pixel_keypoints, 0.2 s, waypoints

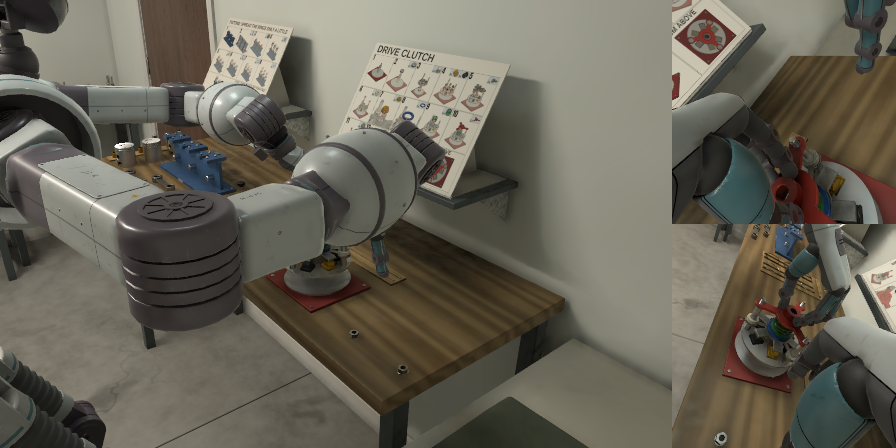R 60 50 1083, 1 91 42, -33 -40 86, 79, tips 21 -12 152, 22 121 155, 9 54 93. L -42 -9 1279, -1 90 44, -100 3 -9, 27, tips 21 -32 153, 33 -77 155, 9 -80 155. Base. Camera 702, 0 -91 -42

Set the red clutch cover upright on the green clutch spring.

R525508535530607541519576526t500517501i500492499m500500500 L475388509464464508488463508t500502500i500497500m500497500 B500500500
